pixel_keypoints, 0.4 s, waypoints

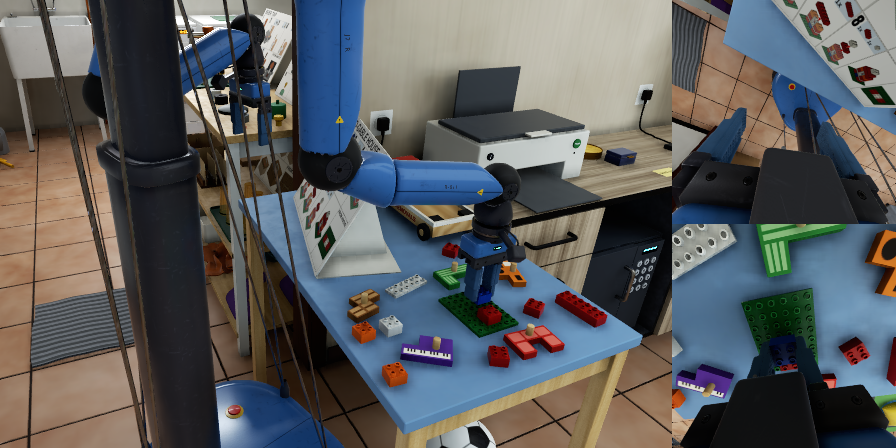R 279 129 1049, -3 89 45, 90 -18 40, 30. L -195 -207 1245, -3 89 45, 67 35 -65, 94. Base. Camera 631, 3 -89 -45

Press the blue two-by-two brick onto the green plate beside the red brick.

R651529507637610513646607501 L413286500 B500500500
